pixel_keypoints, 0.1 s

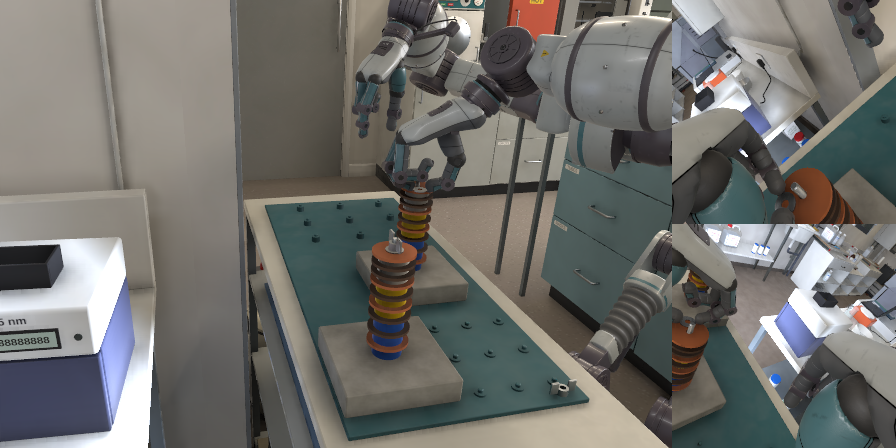R 83 -197 1106, -4 92 39, -68 26 -69, 43, tips 21 14 153, 22 101 155, 8 54 92. L 140 -53 938, -7 92 38, 100 4 6, 6, tips 24 -38 133, 27 -75 134, 9 -54 91. Camera 506, 3 -92 -39

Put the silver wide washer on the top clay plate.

R544259500549348498531355502i500500500m500500500 L590347500587452500575451500t500497499i500502500m500501496
